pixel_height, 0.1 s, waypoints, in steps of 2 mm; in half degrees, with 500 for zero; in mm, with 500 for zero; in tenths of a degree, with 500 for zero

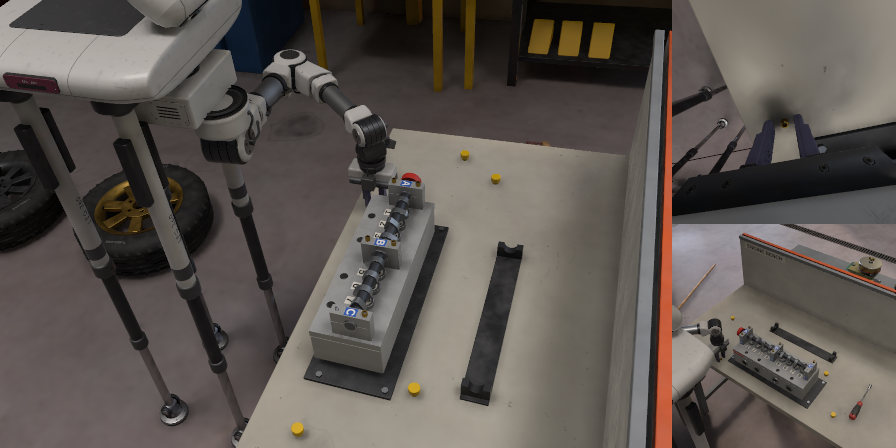R -26 1161 1320, -1 100 0, 94 0 -35, 28. Base. Camera 1997, -7 68 73, 99 11 0

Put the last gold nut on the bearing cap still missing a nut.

R374202418500502500472 B500500500
